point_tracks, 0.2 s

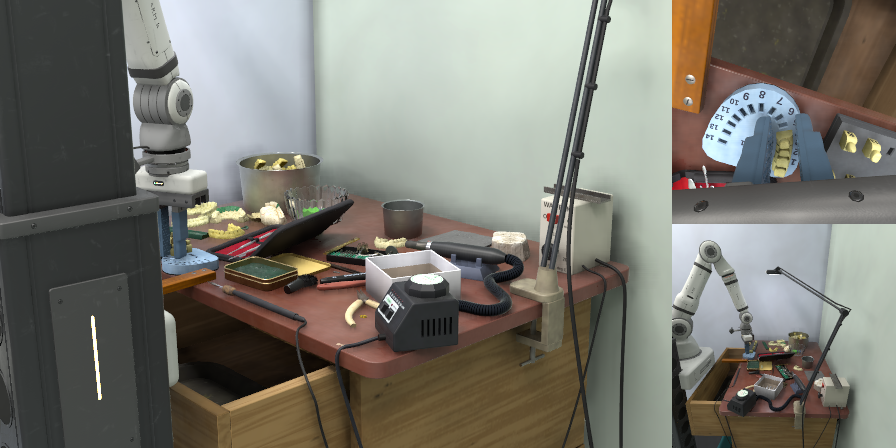R -247 37 1510, 1 96 27, -90 -10 42, 18. Base. Camera 469, -2 -96 -27
0: (166.6, 169.9, 1.478)
1: (181.7, 249.1, 1.502)
2: (161.0, 246.3, 1.518)
base: (0.000, 0.000, 0.000)

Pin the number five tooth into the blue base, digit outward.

0: (166.2, 164.4, 1.475)
1: (184.0, 244.1, 1.498)
2: (158.1, 240.7, 1.517)
